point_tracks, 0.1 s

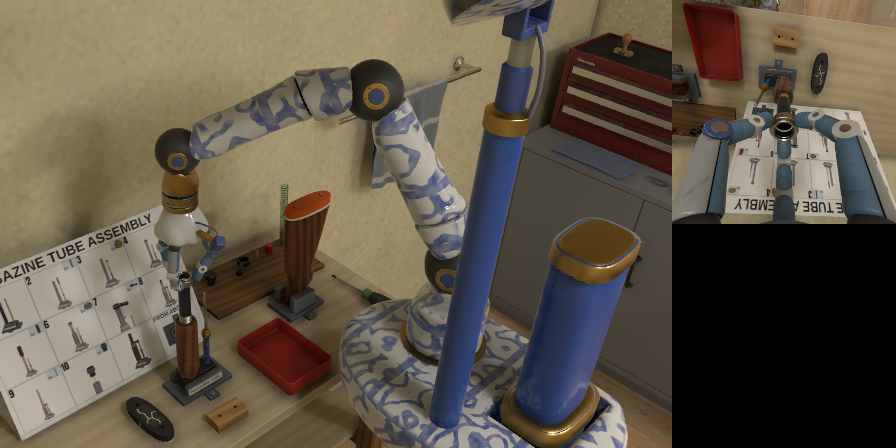R -272 94 1330, -8 84 54, -93 14 -35, 28, tips 0 -22 145, 19 11 145, -19 11 145. Base. Camera 1095, 7 -84 -54
0: (180.2, 219.0, 1.265)
1: (195.9, 273.3, 1.339)
2: (168.8, 277.7, 1.322)
3: (0.000, -0.022, 0.145)
4: (0.019, 0.011, 0.145)
5: (-0.019, 0.011, 0.145)
base: (0.000, 0.000, 0.000)

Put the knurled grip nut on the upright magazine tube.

0: (180.3, 220.3, 1.267)
1: (191.9, 275.1, 1.338)
2: (173.1, 278.1, 1.327)
3: (0.000, -0.014, 0.142)
4: (0.008, 0.006, 0.140)
5: (-0.008, 0.005, 0.140)
